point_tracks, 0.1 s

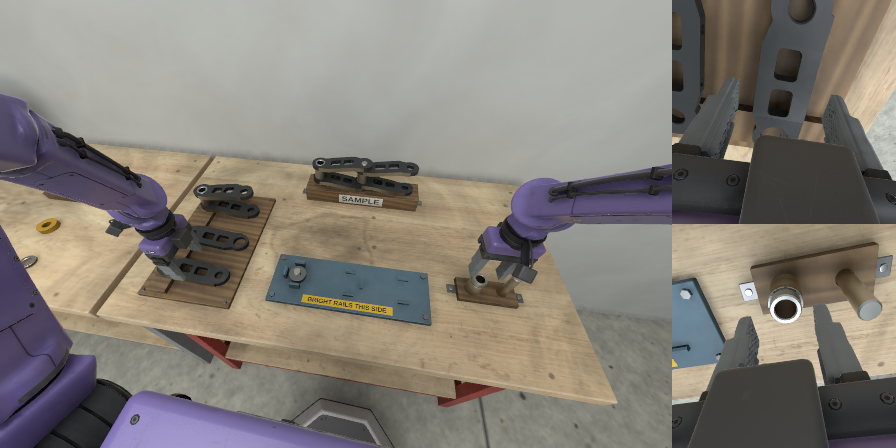R 339 104 580, -1 64 77, 99 12 -10, 50. L -365 90 633, 0 65 76, -13 75 -64, 74. Base. Head 11 50. Camera 603, 0 -64 -76
0: (515.2, 237.2, 0.488)
1: (470.2, 267.2, 0.583)
2: (502.7, 271.6, 0.577)
10: (160.5, 228.7, 0.541)
11: (175.7, 276.7, 0.602)
12: (195.1, 244.2, 0.663)
base: (0.000, 0.000, 0.000)
head: (0.187, 0.870)

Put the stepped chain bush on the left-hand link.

0: (515.7, 238.6, 0.488)
1: (470.7, 268.4, 0.583)
2: (503.2, 272.7, 0.576)
10: (159.8, 230.3, 0.542)
11: (174.9, 277.9, 0.603)
12: (194.8, 245.2, 0.663)
